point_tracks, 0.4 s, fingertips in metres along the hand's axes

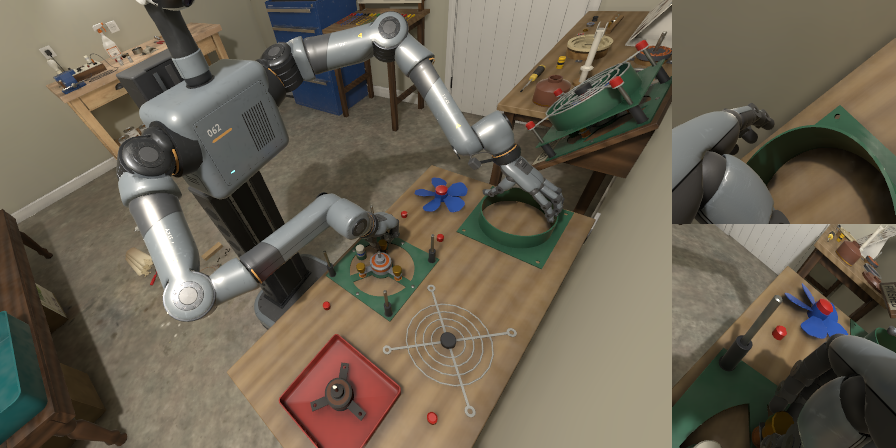R 129 49 868, 20 67 72, 70 -61 37, 19, tips 16 27 124, 25 62 125, 6 64 125, -13 40 66. L 483 -47 822, 20 67 72, -71 -41 58, 96, tips 17 37 106, 32 -130 107, 6 -131 107, -20 -131 104. Base. Camera 731, -20 -66 -72
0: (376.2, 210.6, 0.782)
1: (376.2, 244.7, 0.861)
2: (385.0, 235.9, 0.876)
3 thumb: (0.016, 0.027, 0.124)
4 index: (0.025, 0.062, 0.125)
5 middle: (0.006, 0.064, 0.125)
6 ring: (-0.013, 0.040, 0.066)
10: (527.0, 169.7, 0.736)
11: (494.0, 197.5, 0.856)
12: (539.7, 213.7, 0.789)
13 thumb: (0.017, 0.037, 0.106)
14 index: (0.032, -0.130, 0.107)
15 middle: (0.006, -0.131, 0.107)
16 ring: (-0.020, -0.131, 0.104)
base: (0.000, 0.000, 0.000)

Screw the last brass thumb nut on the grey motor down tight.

0: (376.9, 211.0, 0.785)
1: (377.7, 241.5, 0.871)
2: (384.6, 239.6, 0.871)
3 thumb: (0.021, 0.061, 0.109)
4 index: (0.024, 0.044, 0.117)
5 middle: (0.006, 0.046, 0.116)
6 ring: (-0.013, 0.041, 0.061)
10: (527.5, 170.0, 0.735)
11: (494.4, 197.8, 0.855)
12: (540.1, 214.1, 0.788)
13 thumb: (0.017, 0.037, 0.107)
15 middle: (0.006, -0.130, 0.108)
16 ring: (-0.021, -0.131, 0.104)
